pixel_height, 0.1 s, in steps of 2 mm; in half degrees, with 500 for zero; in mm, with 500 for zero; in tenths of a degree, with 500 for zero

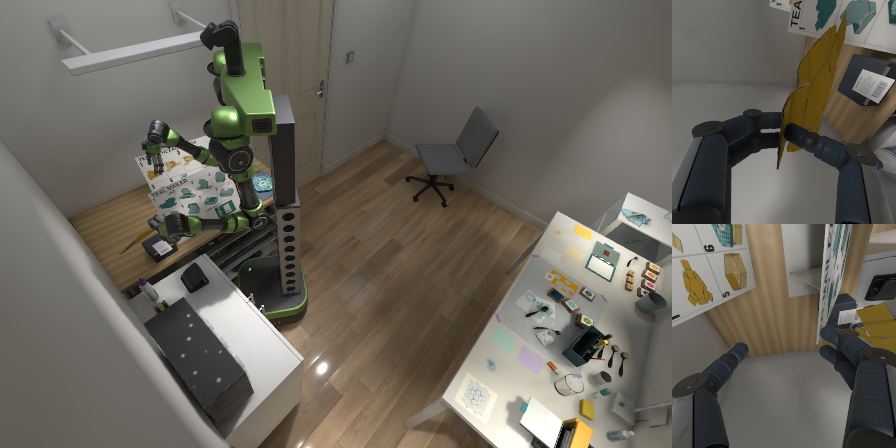R -799 1068 1213, -20 96 -20, 69 -1 -73, 80, tips 0 -49 146, 12 48 147, -12 48 147. L -661 1068 846, -80 31 51, 27 95 -16, 0, tips 0 8 129, 12 -7 130, -12 -7 130. Base. Camera 2278, 7 76 65, 100 -10 0

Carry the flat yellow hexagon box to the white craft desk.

R154166606500500501501t500500500i500501500m500501500 L155224606500500501500t500498499i500505497m500505497 B473504505
